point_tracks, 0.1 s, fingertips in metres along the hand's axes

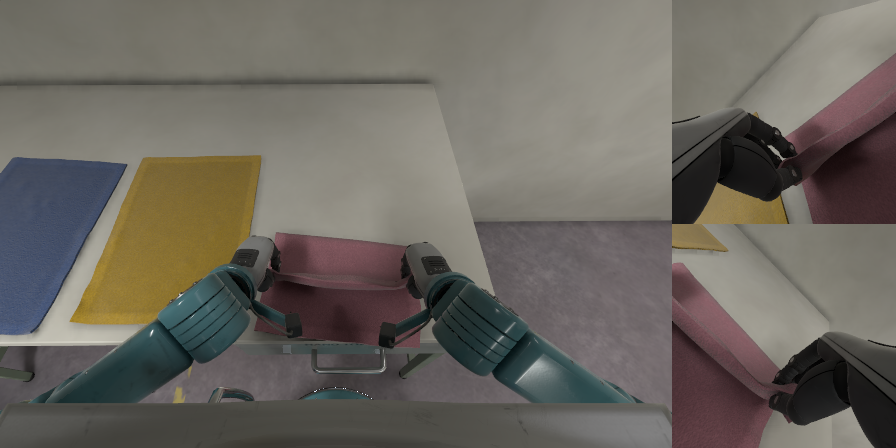R 128 100 535, 0 45 89, 0 -89 45, 0, tips 14 42 123, 22 54 125, 4 57 125. L -118 90 543, 0 45 89, 0 89 -45, 0, tips 20 -42 122, 26 -57 125, 5 -52 123. Base. Head 0 57. Camera 1375, 0 -54 -84
0: (428.0, 256.0, 0.429)
1: (410.3, 287.0, 0.531)
2: (409.0, 275.6, 0.540)
3 thumb: (0.014, 0.042, 0.123)
4 index: (0.022, 0.054, 0.125)
5 middle: (0.004, 0.057, 0.125)
10: (250.6, 248.7, 0.436)
11: (266.7, 280.3, 0.538)
12: (267.9, 269.1, 0.547)
13 thumb: (0.020, -0.042, 0.122)
14 index: (0.026, -0.057, 0.125)
15 middle: (0.005, -0.052, 0.123)
base: (0.000, 0.000, 0.000)
head: (0.000, 0.998)

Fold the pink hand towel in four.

0: (427.5, 257.0, 0.431)
1: (410.0, 288.3, 0.533)
2: (408.7, 276.9, 0.542)
3 thumb: (0.019, 0.070, 0.109)
4 index: (0.019, 0.036, 0.116)
5 middle: (0.005, 0.048, 0.120)
10: (251.2, 249.1, 0.439)
11: (267.0, 281.0, 0.541)
12: (268.2, 269.9, 0.550)
13 thumb: (0.019, -0.068, 0.109)
14 index: (0.020, -0.038, 0.116)
15 middle: (0.005, -0.047, 0.120)
